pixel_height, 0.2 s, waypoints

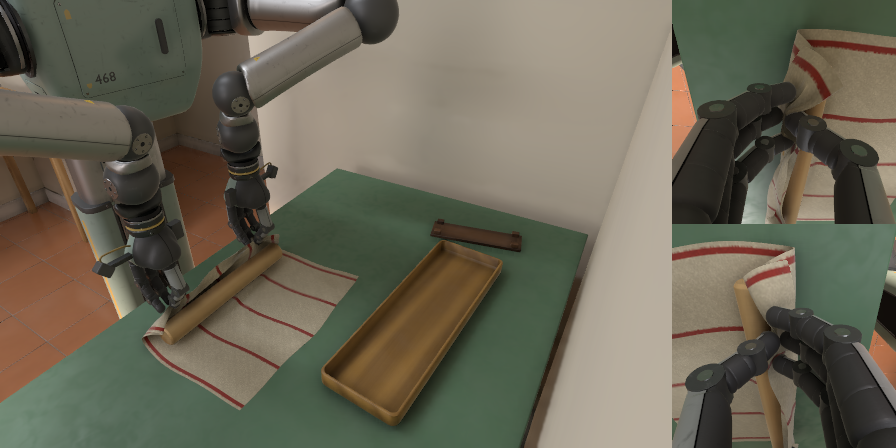R -310 532 595, 1 100 0, -83 1 56, 0, tips 0 -13 145, 23 -4 145, 0 4 148, -23 -4 145. L -186 533 780, 1 100 0, 83 -1 -55, 0, tips 0 9 144, 23 0 145, 0 -8 147, -23 4 145. Camera 601, -1 54 84, 100 3 0

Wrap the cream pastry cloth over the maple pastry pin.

R178301071500500500500t500508496i500500500m500491496 L263239069500500500501t500493497i500500500m500507498r500500500
